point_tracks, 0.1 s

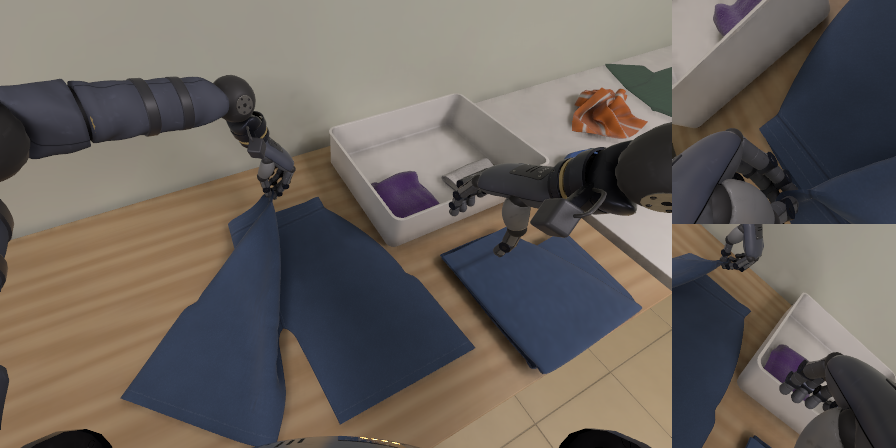R 215 5 448, 0 60 80, -48 -70 53, 72, tips 15 3 124, 21 90 126, 4 90 125, -12 91 122, -27 91 109. L -150 -70 669, -36 69 63, -83 6 -55, 0, tips 16 -46 122, 20 -58 126, 4 -54 124, -12 -50 122, -28 -52 109. Base. Head 0 53. Camera 1392, 0 -61 -80
0: (515.8, 165.7, 0.352)
1: (501.1, 248.7, 0.423)
2: (456.3, 205.7, 0.472)
3: (0.015, 0.003, 0.124)
4: (0.021, 0.090, 0.126)
5: (0.004, 0.090, 0.125)
6: (-0.012, 0.091, 0.122)
7: (-0.027, 0.091, 0.109)
10: (281.8, 146.5, 0.594)
11: (264.1, 191.8, 0.663)
12: (272.6, 191.8, 0.674)
13: (0.016, -0.046, 0.122)
14: (0.020, -0.058, 0.126)
15: (0.004, -0.054, 0.124)
16: (-0.012, -0.050, 0.122)
17: (-0.028, -0.052, 0.109)
base: (0.000, 0.000, 0.000)
head: (-0.001, 0.920)

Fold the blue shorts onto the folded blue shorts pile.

0: (515.7, 165.6, 0.352)
1: (501.0, 248.6, 0.423)
2: (456.2, 205.7, 0.472)
6: (-0.013, 0.091, 0.122)
7: (-0.028, 0.093, 0.109)
10: (292.5, 148.3, 0.608)
11: (272.3, 192.1, 0.676)
12: (280.4, 192.3, 0.687)
13: (0.018, -0.069, 0.110)
14: (0.020, -0.039, 0.118)
15: (0.005, -0.048, 0.121)
head: (-0.001, 0.922)
